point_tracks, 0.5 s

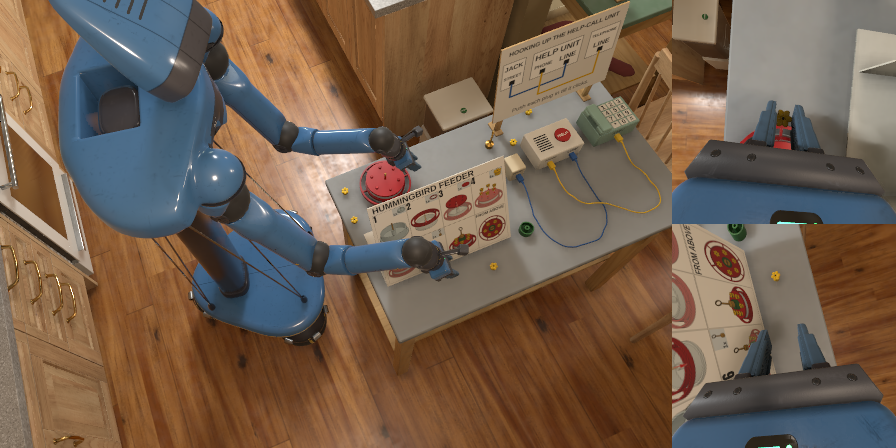R 318 119 1596, 53 22 82, 28 87 -42, 38. L 254 -197 1856, 54 22 81, 29 86 -42, 24. Base. Camera 1690, -7 -42 -91
0: (432.3, 258.2, 1.498)
1: (445.1, 256.4, 1.609)
2: (452.7, 275.2, 1.584)
10: (396.6, 150.4, 1.758)
11: (415.7, 167.7, 1.847)
12: (411.0, 156.8, 1.865)
base: (0.000, 0.000, 0.000)

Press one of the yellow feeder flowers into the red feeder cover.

0: (466.0, 276.2, 1.524)
1: (476.5, 272.7, 1.635)
2: (484.9, 291.3, 1.610)
10: (376.0, 167.5, 1.706)
11: (395.0, 180.4, 1.801)
12: (392.6, 175.2, 1.809)
